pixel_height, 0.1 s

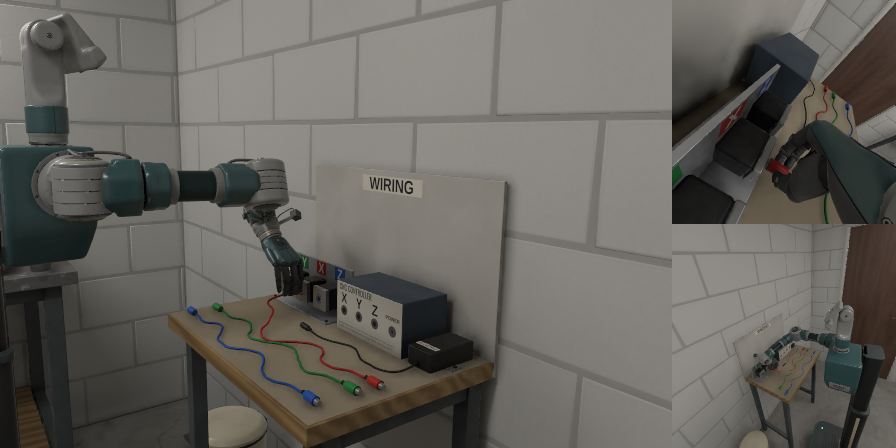R -109 397 1368, 9 99 6, 60 -1 -80, 10, tips 15 34 124, 21 59 125, 4 60 125, -13 55 123, -28 56 109. Base. Camera 459, 0 16 99, 100 -1 0

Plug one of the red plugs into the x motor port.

R292288062500500500490t502515495i500491498m501496499r500498499l500500500 B500500500
